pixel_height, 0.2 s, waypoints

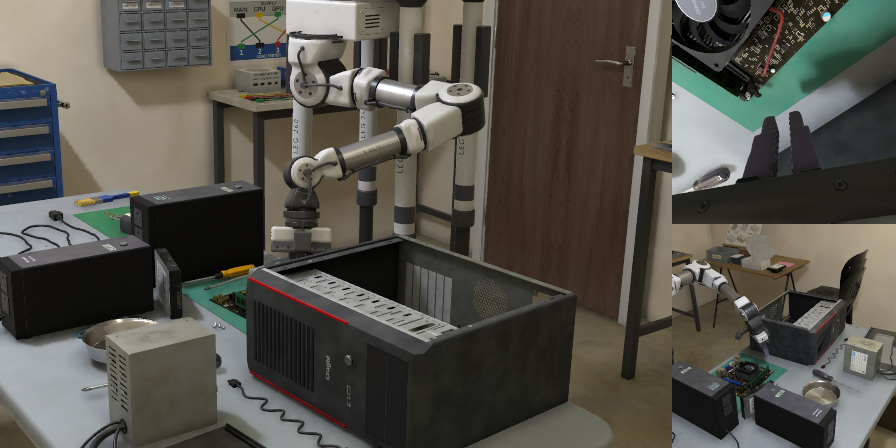R -60 652 1774, -1 96 -28, 99 4 11, 12. Base. Camera 731, 0 28 96, 100 -1 0

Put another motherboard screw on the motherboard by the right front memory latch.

R269291082497501503500
